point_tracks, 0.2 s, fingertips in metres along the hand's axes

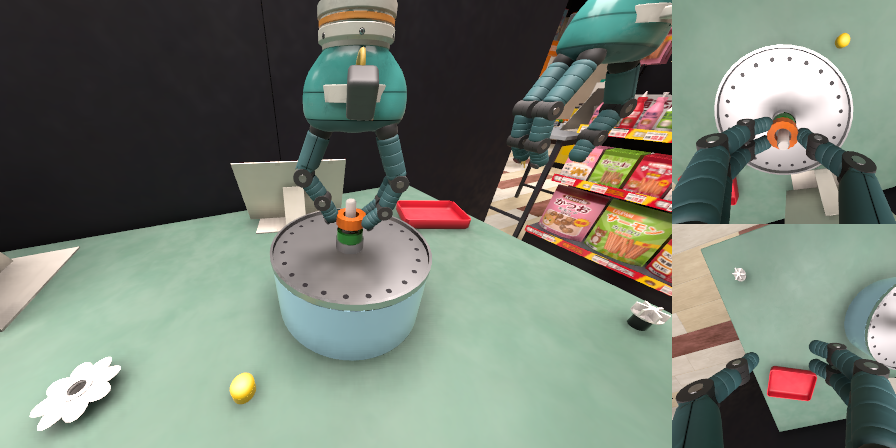R 267 -89 270, 0 86 50, -98 9 -17, 55, tips 0 -36 146, 12 35 147, -12 35 147. L 16 -14 256, 0 86 50, -100 -3 5, 25, tips 0 22 145, 12 -20 147, -12 -20 146. Base. Head -11 30. Camera 252, 0 -87 -50
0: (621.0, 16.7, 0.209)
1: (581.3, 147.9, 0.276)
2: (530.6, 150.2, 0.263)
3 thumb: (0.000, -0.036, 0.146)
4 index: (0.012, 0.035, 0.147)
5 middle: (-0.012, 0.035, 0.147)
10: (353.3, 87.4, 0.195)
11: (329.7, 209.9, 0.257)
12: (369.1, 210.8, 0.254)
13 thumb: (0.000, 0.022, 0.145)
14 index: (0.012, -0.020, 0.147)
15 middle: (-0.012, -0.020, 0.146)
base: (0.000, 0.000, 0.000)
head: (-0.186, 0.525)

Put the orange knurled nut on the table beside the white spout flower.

0: (621.6, 15.9, 0.209)
1: (581.7, 147.5, 0.276)
2: (530.7, 149.7, 0.263)
3 thumb: (0.000, -0.037, 0.146)
4 index: (0.012, 0.036, 0.147)
10: (353.4, 65.7, 0.187)
11: (335.7, 197.5, 0.249)
12: (363.0, 198.1, 0.247)
13 thumb: (0.000, 0.004, 0.138)
14 index: (0.012, -0.007, 0.142)
15 middle: (-0.012, -0.008, 0.143)
head: (-0.184, 0.524)
